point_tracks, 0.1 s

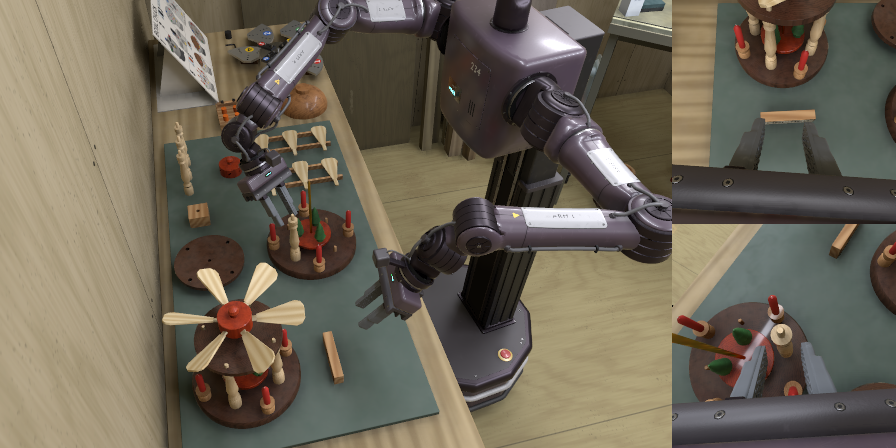R -115 -18 1352, 44 83 34, -64 55 -53, 34. L 54 166 1128, -61 59 53, -9 -72 69, 37. Base. Camera 1127, 0 -69 -72
0: (258.3, 168.7, 1.311)
1: (292.1, 208.4, 1.366)
2: (275.7, 221.5, 1.338)
10: (406.9, 277.2, 1.064)
11: (361.8, 299.2, 1.148)
12: (365.7, 324.4, 1.109)
base: (0.000, 0.000, 0.000)

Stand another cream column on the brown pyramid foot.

0: (247.8, 156.9, 1.321)
1: (281.8, 197.7, 1.374)
2: (261.9, 211.0, 1.345)
10: (406.7, 276.9, 1.065)
11: (361.7, 299.1, 1.148)
12: (365.6, 324.2, 1.109)
